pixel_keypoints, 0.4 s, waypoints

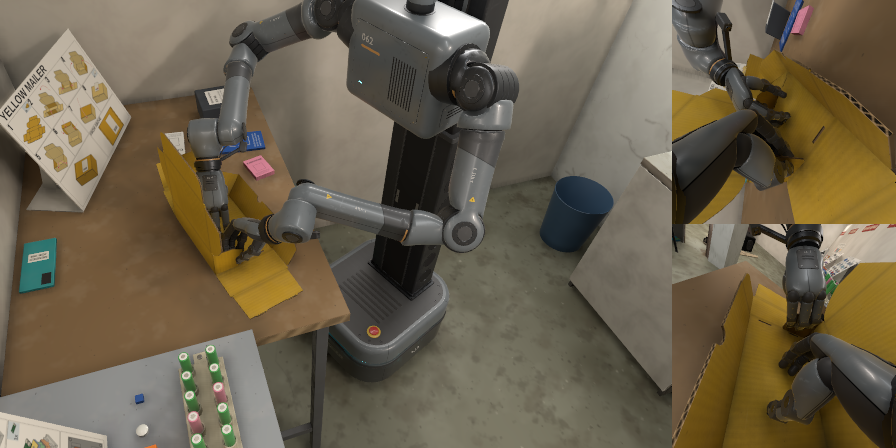R -287 -7 1266, -5 69 72, 19 72 -67, 50, tips 16 14 124, 27 82 125, 6 80 125, -13 41 66. L -229 73 1174, -50 75 43, 58 66 -47, 0, tips 16 -37 122, 24 -49 122, 6 -51 124, -13 -54 119. Base. Camera 1743, 5 -69 -72

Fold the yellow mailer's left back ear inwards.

R374408467382446479381490451t501481501i501518500m500521500r500500500 L421495504402556505398548504t505474489i499511494m500508496r500501500 B500500500
